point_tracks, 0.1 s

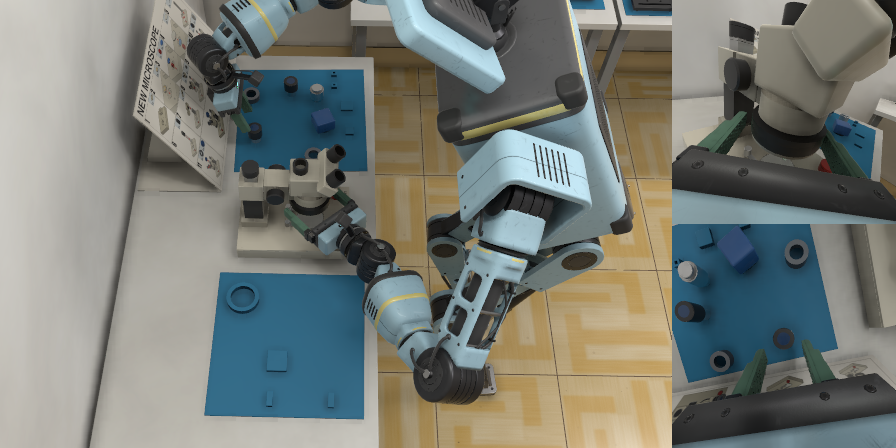R -208 -244 1953, 30 53 79, -2 84 -55, 49. L -56 -49 1799, -65 -60 46, 76 -53 38, 99. Base. Camera 1585, 1 -55 -84
0: (223.5, 82.1, 1.858)
1: (245.8, 105.2, 1.972)
2: (243.5, 128.3, 1.935)
10: (345.9, 234.3, 1.744)
11: (329.8, 185.4, 1.822)
12: (286.5, 214.7, 1.776)
base: (0.000, 0.000, 0.000)

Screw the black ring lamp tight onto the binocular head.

0: (223.5, 81.9, 1.858)
1: (245.8, 105.0, 1.972)
2: (243.5, 128.1, 1.934)
10: (341.1, 236.8, 1.740)
11: (330.6, 186.7, 1.819)
12: (284.2, 212.9, 1.777)
